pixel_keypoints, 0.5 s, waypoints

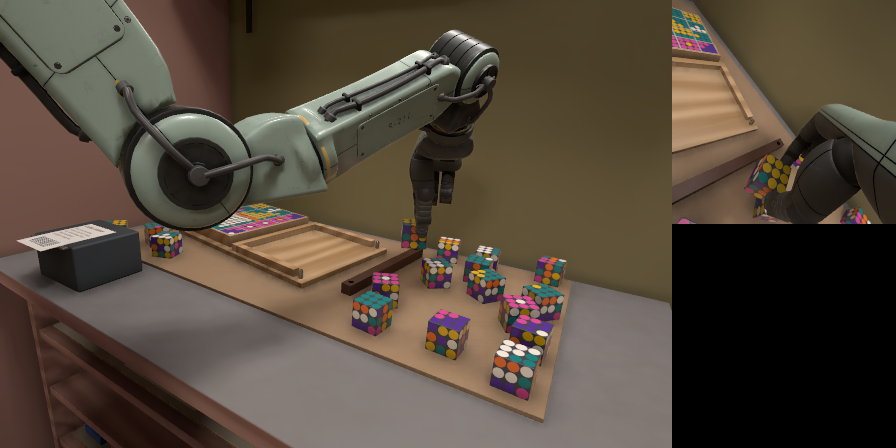R 143 -3 671, -4 96 28, 16 -27 95, 20, tips 20 29 148, 20 83 150, 8 54 76, -14 51 67. Base. Camera 296, 4 -96 -28

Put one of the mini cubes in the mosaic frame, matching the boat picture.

R518372683517465691512462661t501512498i502489498m500500500r500500500 B500500500
